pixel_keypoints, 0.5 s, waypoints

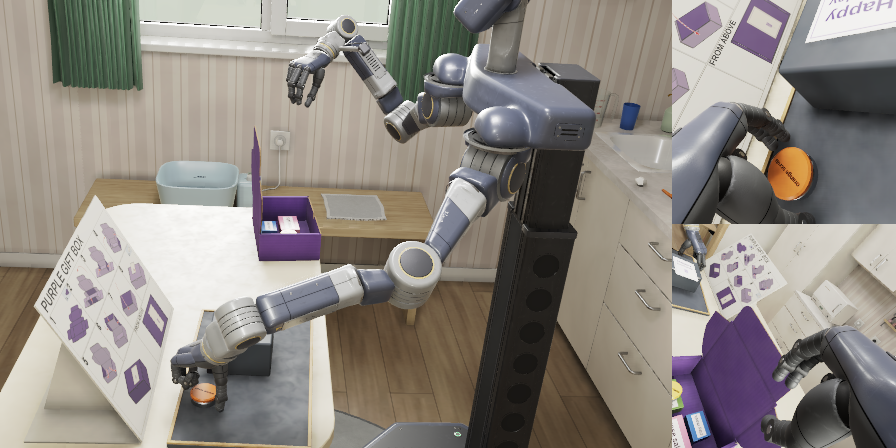R -86 -317 1992, -27 95 14, -53 -3 -85, 34, tips 15 22 124, 23 71 125, 6 72 125, -10 40 65, -21 39 59. L -235 300 1382, -7 90 42, 71 34 -61, 72, tips 15 -3 124, 24 -90 125, 6 -90 125, -10 -40 66, -21 -39 60. Base. Camera 1747, 7 -90 -43

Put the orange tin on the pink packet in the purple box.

R478247500473317502459312498t500500500i500499500r500500500l500500499 L368665500381763504356735496t500490500i500510500m500510500r500500500l500500500 B500500500
